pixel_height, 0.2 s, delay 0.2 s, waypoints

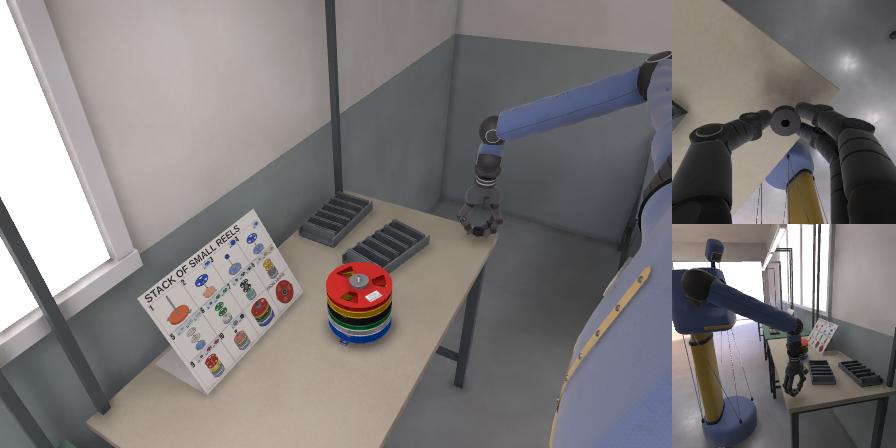R 436 992 1329, -1 100 0, 100 1 -3, 29, tips 0 -26 176, 15 24 177, -15 26 178. Base. Camera 1040, -3 58 81, 100 4 0

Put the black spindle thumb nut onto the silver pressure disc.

R477225059500500500485t500507498i500496499m500492498 B500500500
